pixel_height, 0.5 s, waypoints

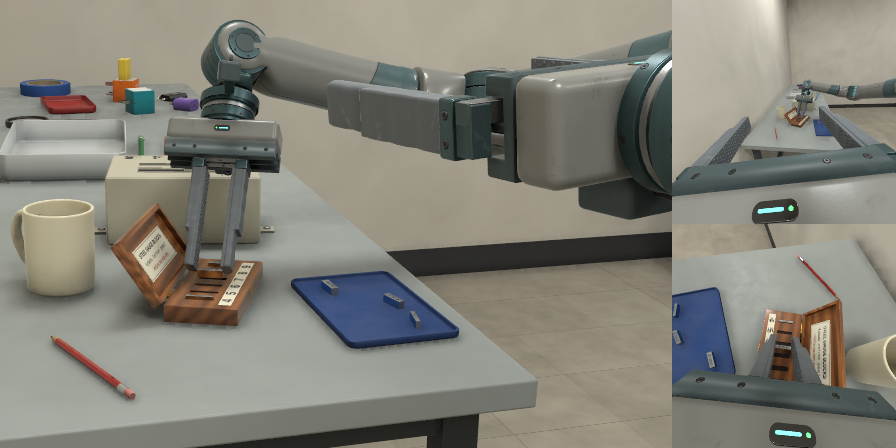R -132 380 1199, -6 80 -59, -100 0 10, 29. L 69 97 631, -48 7 87, 87 -5 48, 128. Camera 429, 1 27 96, 100 -3 0

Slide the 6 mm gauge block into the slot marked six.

R207264044503499500471 L453090331500500500500
